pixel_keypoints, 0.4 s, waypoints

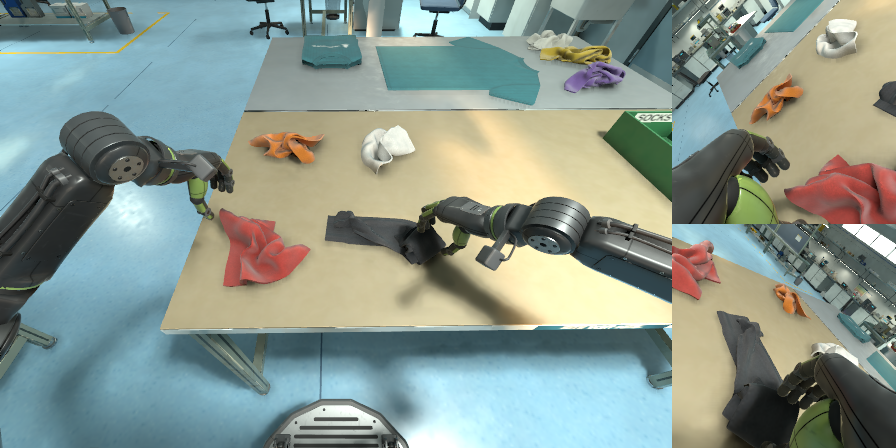R 207 29 592, -14 50 86, -58 -74 34, 49, tips 15 14 125, 21 78 126, 4 78 125, -12 78 121, -28 89 109. L -227 -47 543, 0 61 79, -22 77 -59, 54, tips 15 -12 124, 21 -81 125, 4 -81 125, -13 -82 122, -28 -84 109. Base. Head 0 50. Camera 1333, 0 -64 -77

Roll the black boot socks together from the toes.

R623483526603540529586512517t501514498i500492499m500494499r500496500l500501500 L357386501372486497391441504t501500500i500500500m500500500r500500500l500500500 B500500500 E500500
